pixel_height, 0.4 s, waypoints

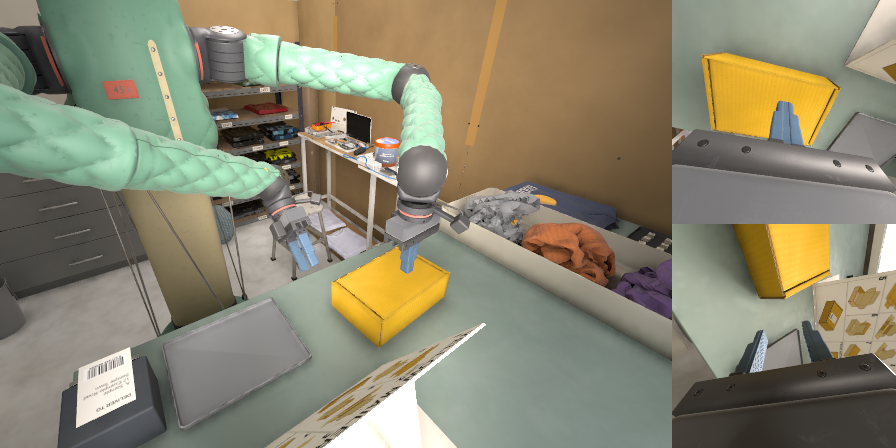R -63 444 565, 43 71 -56, 44 -71 -56, 50. L 149 408 511, 0 100 0, -77 0 -64, 0. Base. Camera 560, 0 51 86, 100 0 0

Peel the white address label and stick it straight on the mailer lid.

R263274114486503490491 L407265152500500500500 B500500500
